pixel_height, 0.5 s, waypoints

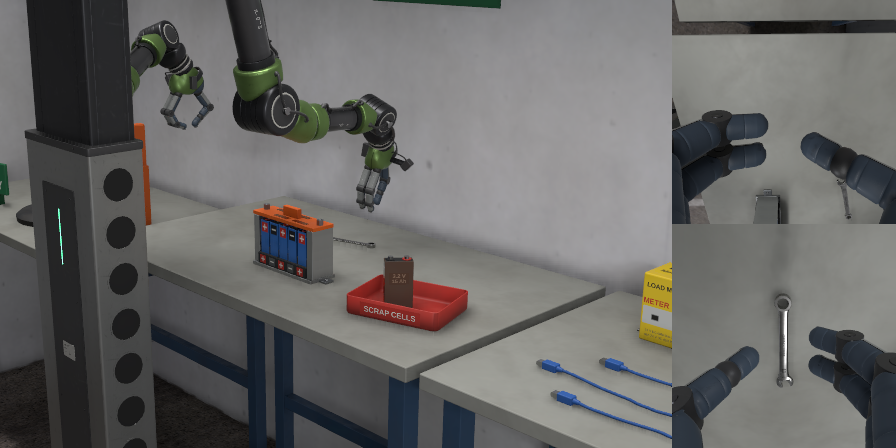R 87 594 2287, -15 98 9, -47 1 -88, 37, tips 0 -27 145, 12 27 147, -12 26 146. L -369 457 2484, 0 100 0, 80 0 60, 22, tips 0 20 130, 12 -19 131, -12 -19 131. Base. Camera 708, 0 27 96, 100 0 0

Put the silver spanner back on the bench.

R372178167500500500500t500500500i500500500m500500499 L187127251500500500501t500500500i500500500m500500500 B500499500
